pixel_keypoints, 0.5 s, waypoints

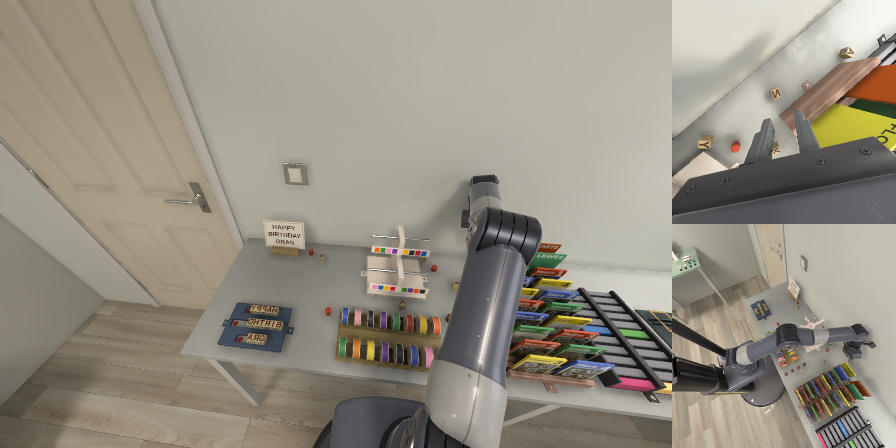R 516 57 809, 31 76 57, 85 6 -53, 29. Base. Camera 730, 0 -76 -65

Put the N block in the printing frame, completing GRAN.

R636511583627543575642545578
